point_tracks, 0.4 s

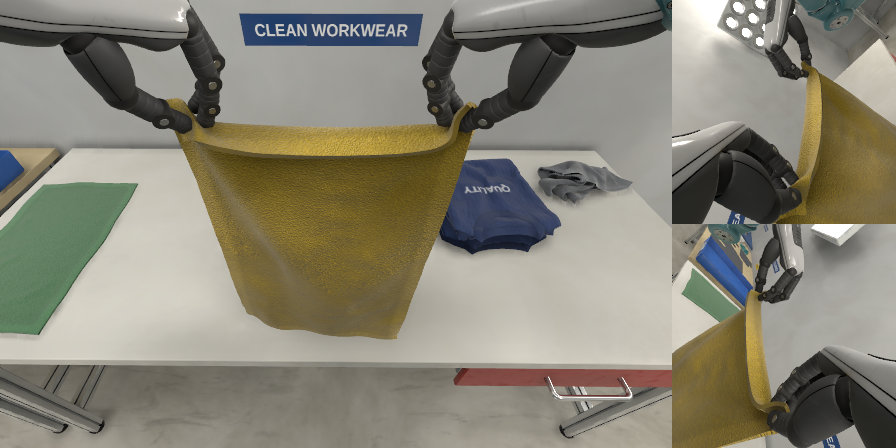R 106 -92 272, 0 36 93, -79 -57 22, 1, tips 16 41 122, 21 57 124, 5 57 123. L -125 -93 274, 1 36 93, -81 56 -21, 2, tips 15 -39 123, 22 -56 125, 4 -57 125. Base. Head 0 46. Camera 1446, 0 -70 -72
0: (547.1, -46.6, 0.160)
1: (470.9, 121.1, 0.270)
2: (449.4, 108.9, 0.275)
3: (0.016, 0.041, 0.122)
4: (0.021, 0.057, 0.124)
5: (0.005, 0.057, 0.123)
10: (84.7, -46.2, 0.162)
11: (176.4, 120.7, 0.272)
12: (199.9, 108.0, 0.276)
13: (0.015, -0.039, 0.123)
14: (0.022, -0.056, 0.125)
15: (0.004, -0.057, 0.125)
base: (0.000, 0.000, 0.000)
head: (0.001, 0.800)

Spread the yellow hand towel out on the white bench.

0: (562.6, 5.9, 0.148)
1: (480.9, 174.6, 0.251)
2: (457.0, 163.5, 0.256)
3: (0.016, 0.050, 0.119)
4: (0.020, 0.050, 0.121)
5: (0.004, 0.056, 0.124)
10: (62.4, 6.2, 0.150)
11: (164.0, 173.7, 0.253)
12: (188.3, 162.8, 0.258)
13: (0.017, -0.051, 0.119)
14: (0.021, -0.046, 0.121)
15: (0.004, -0.054, 0.123)
